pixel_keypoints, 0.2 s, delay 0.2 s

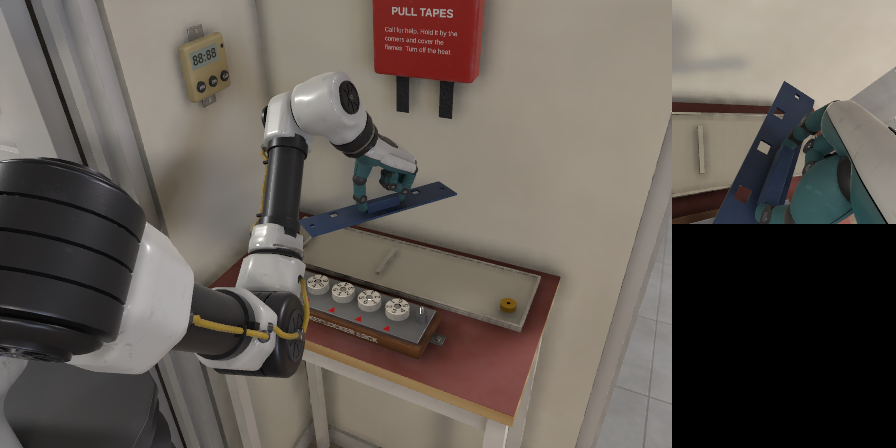R 76 -40 880, -1 79 61, 90 -26 35, 36, tips 15 12 124, 15 81 125, 7 45 63, -10 42 56, -22 42 51. Base. Camera 1525, -6 -84 -54

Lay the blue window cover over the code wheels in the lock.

R544382510532490497542472509t501522497i502478496m500500500r500500500l500500500 B500500500
